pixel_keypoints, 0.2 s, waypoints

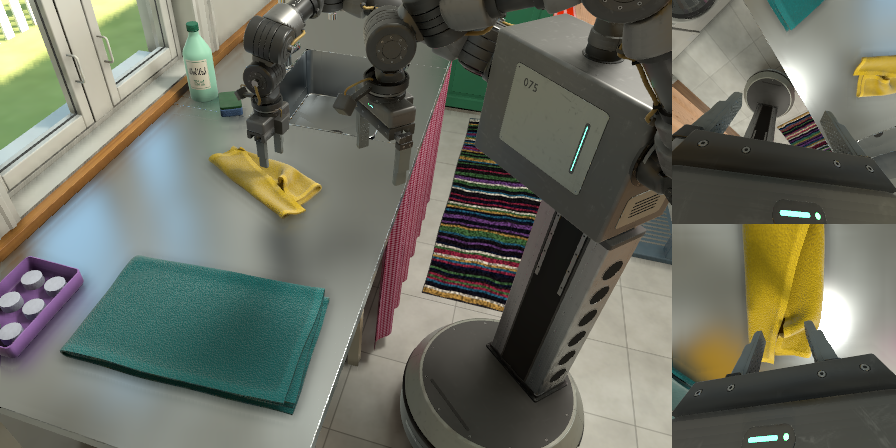R -153 -164 1262, -1 74 68, 45 -60 66, 55. L 75 -111 899, 0 74 67, -46 -60 66, 110. Camera 821, 1 -74 -67

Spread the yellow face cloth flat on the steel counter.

R446350473439430473459404476 L548305500524373500563432500
